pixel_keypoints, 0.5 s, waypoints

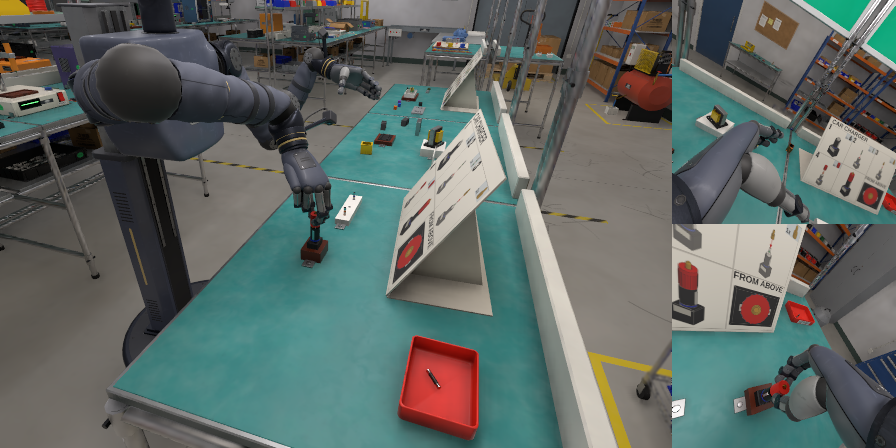R -43 -17 776, -2 85 52, 53 45 -72, 13, tips 15 33 124, 23 60 125, 7 60 125, -10 43 56, -22 42 51. L 71 -402 1137, 20 80 -56, -98 11 -19, 96, tips 15 12 123, 21 -106 124, 4 -106 125, -13 -107 122, -28 -104 102. Base. Camera 1284, 3 -86 -51

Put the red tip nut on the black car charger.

R479405500472481500485493498t500495500i500505500m500505500r500500500l500500500 L514266500 B500500500
